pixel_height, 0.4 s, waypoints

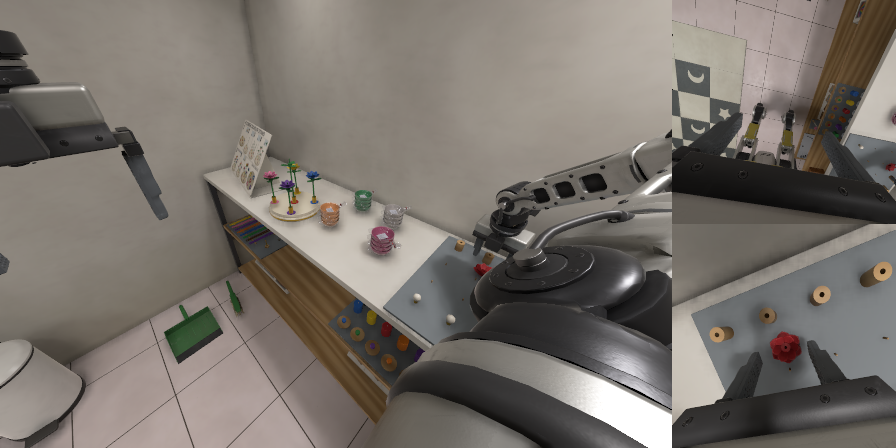R 428 432 454, 19 97 15, 61 0 -79, 63. L -247 131 179, 0 100 0, 71 0 71, 110. Base. Head -45 35. Camera 502, 0 57 82, 100 0 0

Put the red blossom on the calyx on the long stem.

R483269025500500499500 L085228370 B500500500
